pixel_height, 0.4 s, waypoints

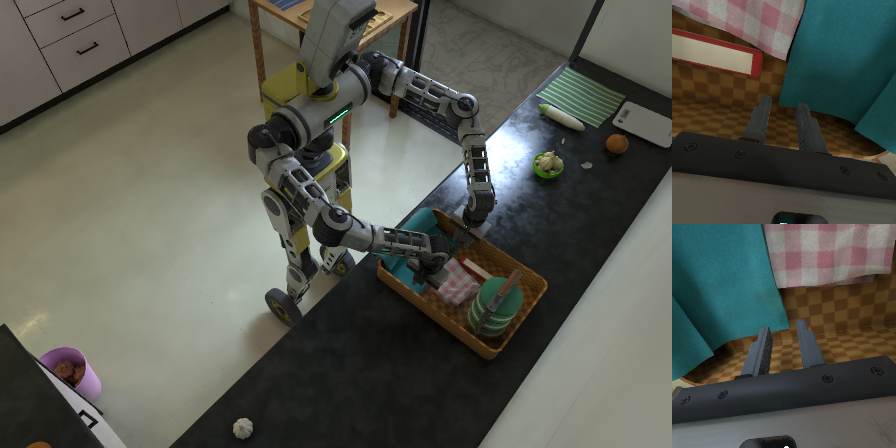R 278 1334 738, -4 100 3, 74 5 -67, 30. L 421 1334 898, -5 100 4, -75 -6 66, 30. Base. Camera 1386, 2 81 58, 100 -2 0

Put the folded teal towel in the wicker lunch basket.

R417290017502500501500 L459246017501500501500 B500500500
